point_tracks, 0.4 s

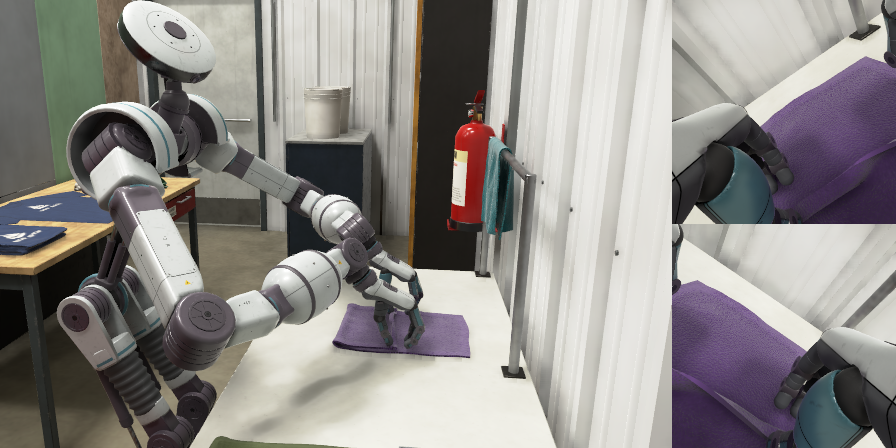R 158 288 1515, 7 97 25, 99 -4 -15, 26, tips 21 35 153, 30 81 154, 6 81 154. L 181 238 1706, 7 96 25, -99 3 14, 28, tips 21 -32 153, 30 -81 154, 6 -81 154. Base. Camera 1502, 0 -97 -26
0: (395.2, 292.8, 1.485)
1: (388.5, 337.5, 1.518)
2: (406.7, 337.3, 1.511)
3: (0.021, 0.035, 0.153)
4: (0.030, 0.081, 0.154)
5: (0.006, 0.081, 0.154)
10: (397.2, 266.7, 1.676)
11: (390.5, 306.8, 1.710)
12: (407.4, 306.6, 1.703)
13: (0.021, -0.032, 0.153)
14: (0.030, -0.081, 0.154)
15: (0.006, -0.081, 0.154)
base: (0.000, 0.000, 0.000)

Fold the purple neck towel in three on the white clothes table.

0: (406.1, 292.6, 1.481)
1: (399.1, 337.4, 1.514)
2: (417.5, 337.2, 1.507)
3: (0.021, 0.036, 0.153)
4: (0.030, 0.080, 0.154)
10: (406.7, 266.4, 1.672)
11: (399.6, 306.7, 1.706)
12: (416.6, 306.5, 1.699)
13: (0.022, -0.033, 0.153)
